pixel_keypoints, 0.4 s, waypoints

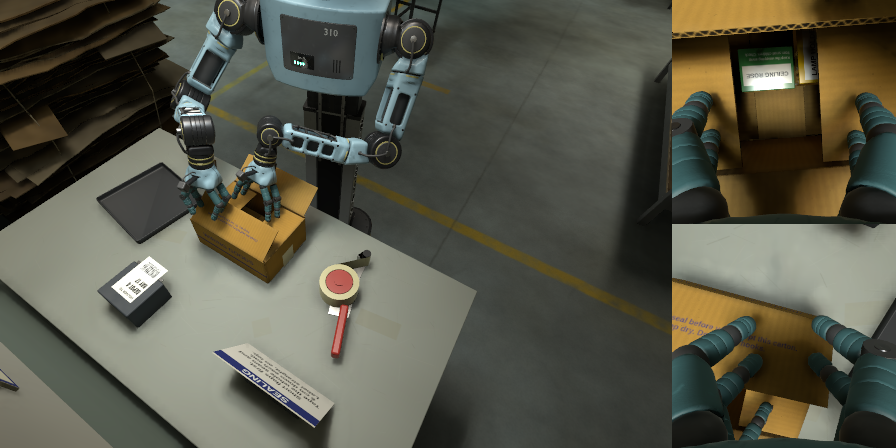R -342 -39 953, -12 79 60, -96 -25 15, 44, tips 19 -30 131, 19 30 131, -19 30 131, -19 -28 130. L -229 -56 1026, -28 80 52, -80 -50 34, 112, tips 19 66 131, 19 -66 131, -19 -67 130, -19 68 130. Base. Camera 914, 4 -61 -79

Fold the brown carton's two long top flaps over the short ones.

R372420521386483518364474519t500500501i500500500m500500500r500494501 L427415501403454500436487500i500500500m500504502r500496502
